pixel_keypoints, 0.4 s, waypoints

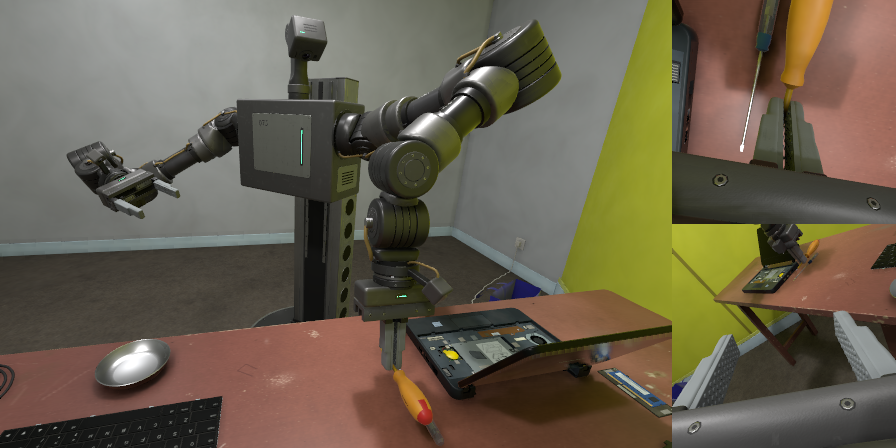R -398 -48 686, 88 34 -34, -48 54 -69, 80. L 84 205 468, -2 99 10, -97 1 -26, 4. Camera 389, 5 -95 -32

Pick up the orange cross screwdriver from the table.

R287442501331454474312479530 L562497458524607459536614449
